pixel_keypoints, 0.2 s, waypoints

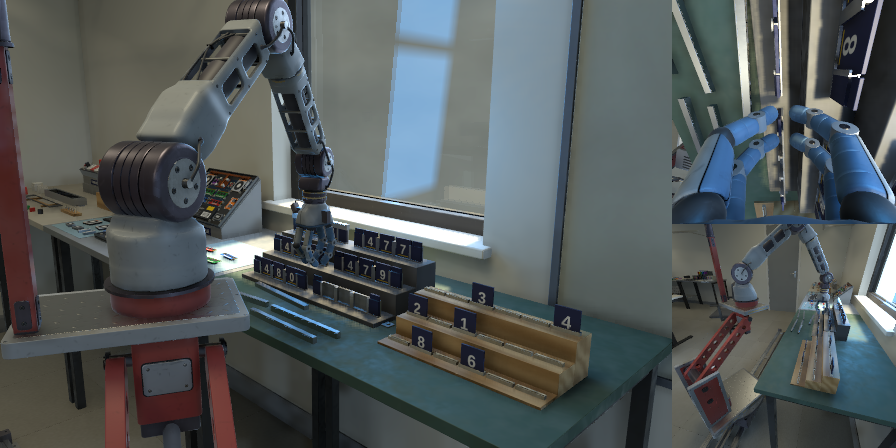R -55 90 1493, -1 97 23, 72 -15 67, 12, tips 19 -14 146, 18 14 146, -18 14 146, -18 -14 146. Base. Camera 516, 0 -98 -22

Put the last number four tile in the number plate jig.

R494483473488554471499550475t500500500i500500500m500500500r500500500 B500500500
